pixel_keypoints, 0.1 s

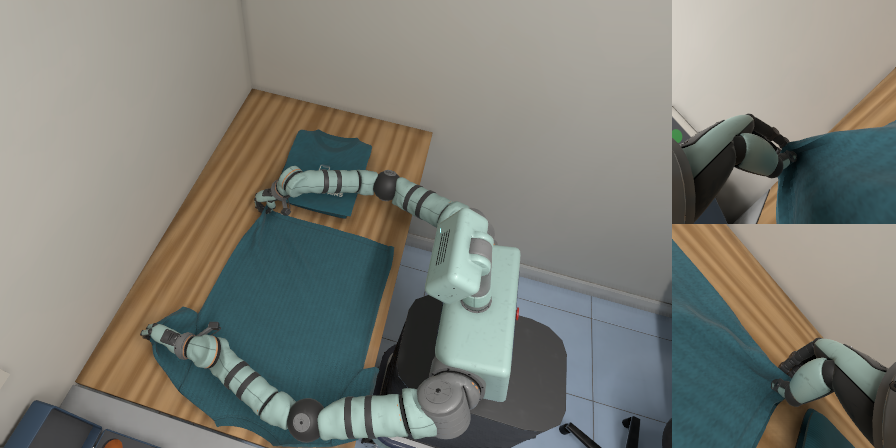R -226 -42 1503, -5 55 83, -96 -26 12, 0, tips 14 36 102, 18 49 105, 3 48 105. L -485 294 1223, -65 25 72, 70 56 45, 0, tips 16 -40 101, 18 -51 106, 3 -43 103. Base. Camera 2061, 5 -55 -83

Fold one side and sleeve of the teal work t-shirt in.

R427445500t503527484i499477488m501490494 L335658500320667500314661500t501475484i498527487m501507496 B500500500
